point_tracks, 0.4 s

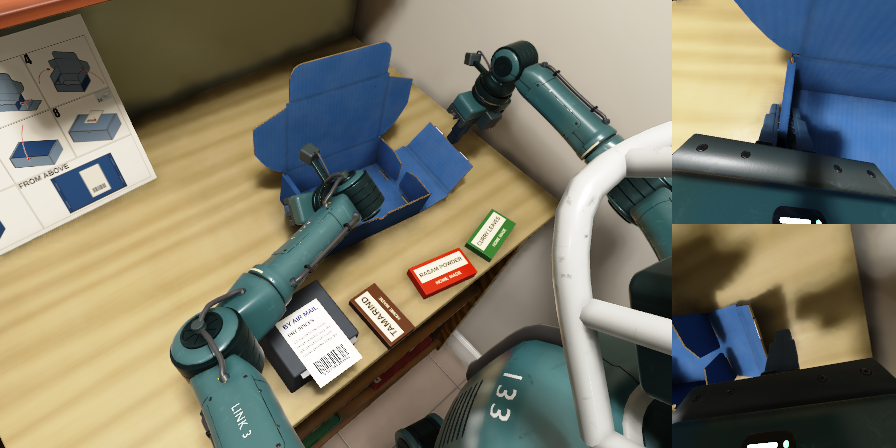R 246 -181 1026, -29 47 83, 83 -31 47, 0. L -73 -28 904, -51 6 86, 83 -25 51, 15. Base. Camera 758, 13 -58 -80
0: (485.3, 96.0, 0.926)
1: (450.2, 136.7, 1.021)
2: (457.1, 134.5, 1.030)
10: (327.5, 201.3, 0.801)
11: (303.4, 205.7, 0.913)
12: (286.8, 210.1, 0.895)
base: (0.000, 0.000, 0.000)

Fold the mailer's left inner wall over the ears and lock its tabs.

0: (485.1, 96.2, 0.926)
1: (450.1, 136.8, 1.022)
2: (457.0, 134.7, 1.031)
10: (326.6, 207.7, 0.815)
11: (301.7, 211.4, 0.926)
12: (286.2, 215.5, 0.909)
